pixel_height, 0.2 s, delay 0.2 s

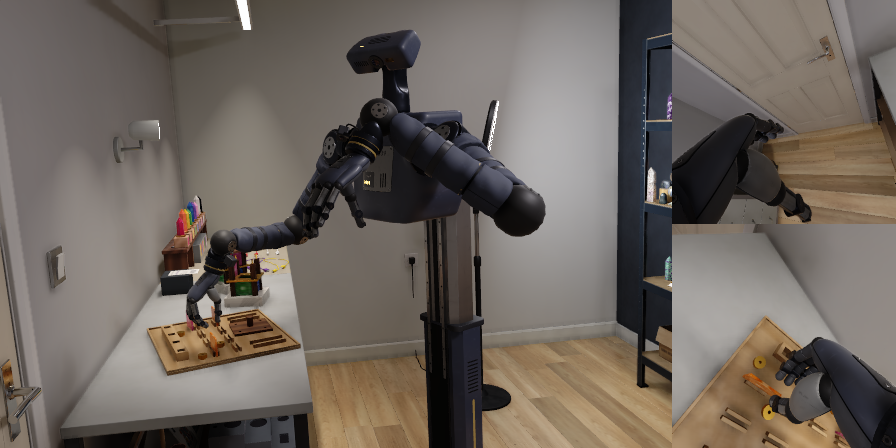R -383 521 1689, 18 98 13, -88 22 -43, 20, tips 15 27 125, 21 62 125, 4 62 125, -13 68 122, -28 70 110. L -13 189 1162, 0 100 0, 84 0 54, 96, tips 15 12 123, 21 -106 124, 4 -106 125, -13 -107 122, -28 -104 102. Base. Camera 625, -1 16 99, 100 6 0

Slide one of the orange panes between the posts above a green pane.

R209323095500500500499t500500500i500499500m500500500r500500500l500500500 L334225436
